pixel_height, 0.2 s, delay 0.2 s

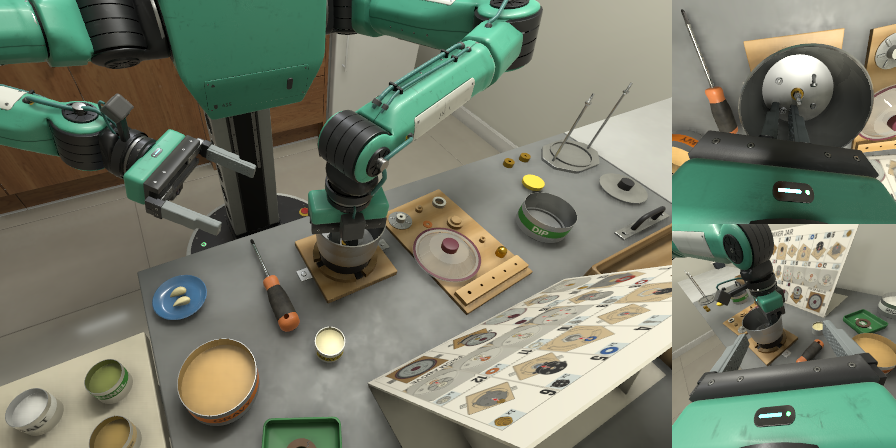R -128 368 383, 94 26 -23, -23 0 -97, 110. L 38 485 385, -1 100 0, 98 1 19, 15. Base. Camera 550, 4 74 67, 100 -6 0

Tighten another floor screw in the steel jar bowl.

R229194183 L341250064500500500485
